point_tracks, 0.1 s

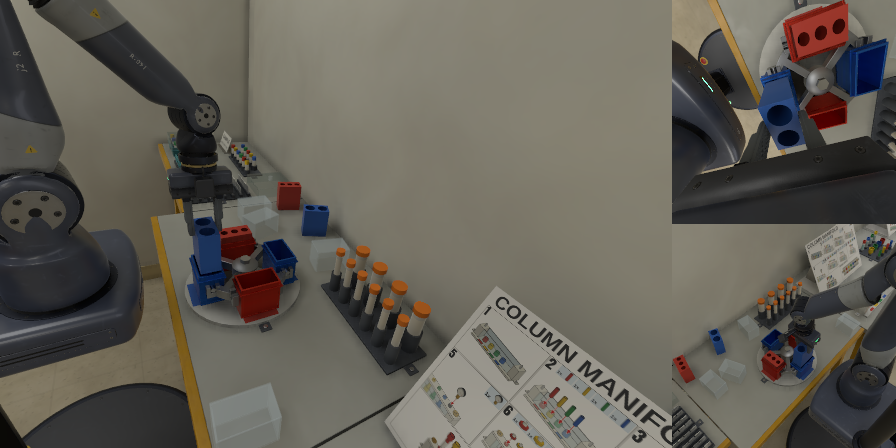R -270 6 672, -7 92 39, 85 -15 50, 42. Base. Camera 1363, 15 -85 -50
0: (198.7, 168.7, 0.625)
1: (187.8, 228.1, 0.657)
2: (219.4, 223.6, 0.688)
base: (0.000, 0.000, 0.000)

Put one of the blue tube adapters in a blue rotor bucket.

0: (199.0, 174.7, 0.630)
1: (189.7, 233.1, 0.664)
2: (218.0, 228.8, 0.692)
